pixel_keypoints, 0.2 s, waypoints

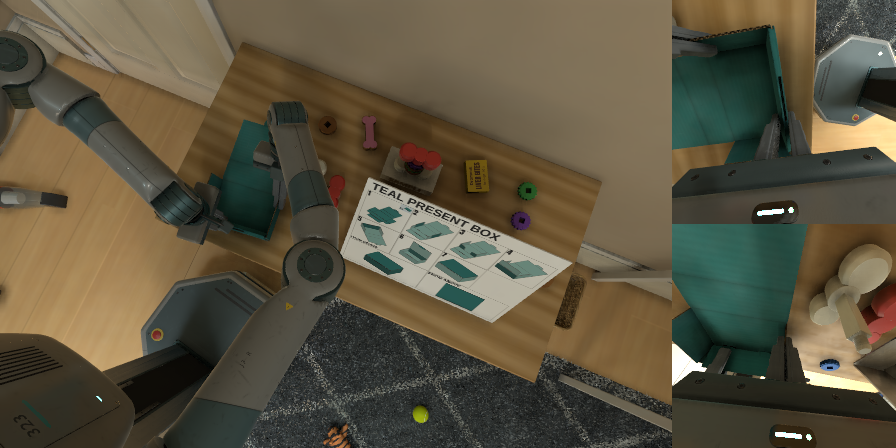R -144 -55 993, -17 62 77, 95 30 -3, 2. L -298 -4 994, 2 14 99, -30 95 -13, 16. Base. Camera 1009, -1 -15 -99

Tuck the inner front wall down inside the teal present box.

R446417502441466502446468502 L369486516384505515387490514 B500500500
